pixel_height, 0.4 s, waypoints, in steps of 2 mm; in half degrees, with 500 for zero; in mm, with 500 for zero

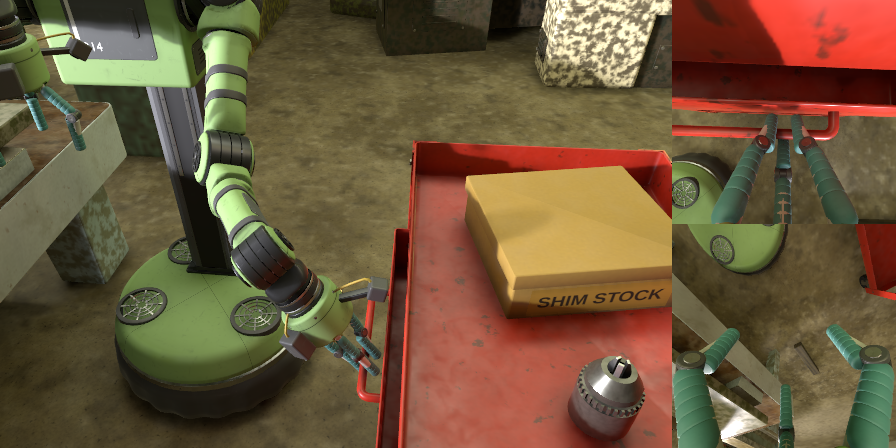R -418 359 650, 0 100 0, 99 0 -14, 102. L 25 628 483, 57 82 -7, 29 -28 -92, 19. Camera 1304, -2 62 79, 100 3 0

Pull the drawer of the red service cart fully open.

R041147472 L253352338499500500481
